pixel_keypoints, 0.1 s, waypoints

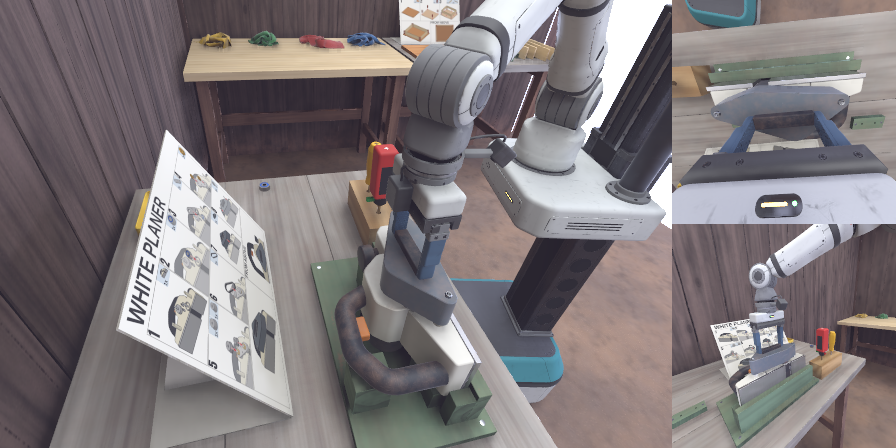R 107 31 512, -4 78 63, 23 62 -75, 84. Base. Camera 537, 4 -78 -63

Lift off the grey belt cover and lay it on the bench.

R595400470564485469592551482 B500500500
